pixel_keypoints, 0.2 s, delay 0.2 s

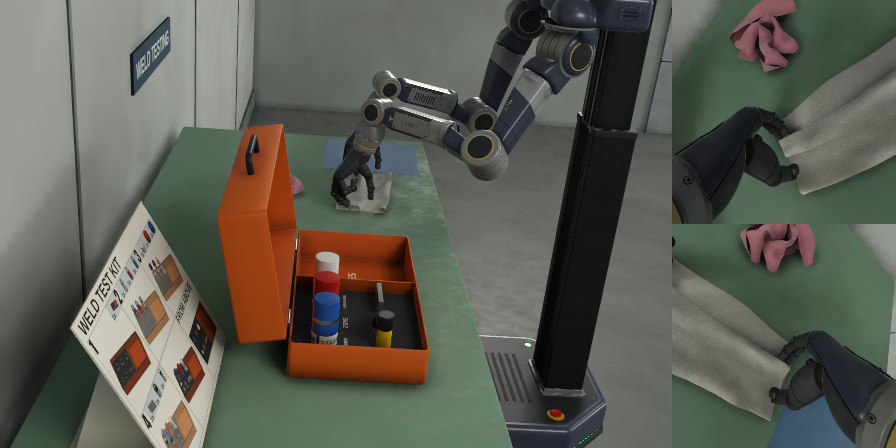R 85 -158 2395, 29 89 35, -95 23 20, 46, tips 15 16 124, 24 77 125, 6 78 125, -10 41 65, -21 39 60. L 56 -66 2180, 29 89 35, 95 -22 -21, 47, tips 15 -16 124, 24 -78 125, 6 -78 125, -10 -40 66, -22 -39 59. Base. Camera 837, 7 -91 -40

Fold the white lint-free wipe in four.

R526353498541414501517415499t500500500i500500500m500500500r500500500l500500500 L518393498534459502505460499t500501500i500500500m500500501r500500500l500500500 B500500500
